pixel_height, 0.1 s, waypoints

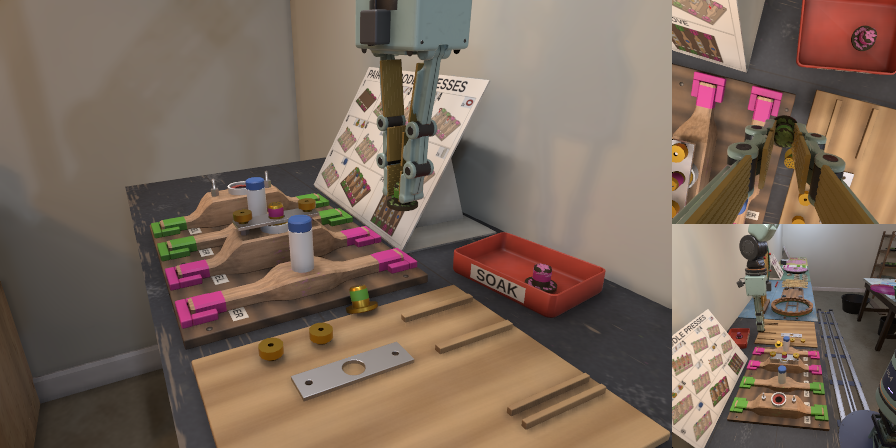R 82 185 609, -2 100 1, 52 2 -86, 22. Camera 329, -1 37 93, 100 3 0

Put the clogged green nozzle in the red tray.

R474203104500502497492
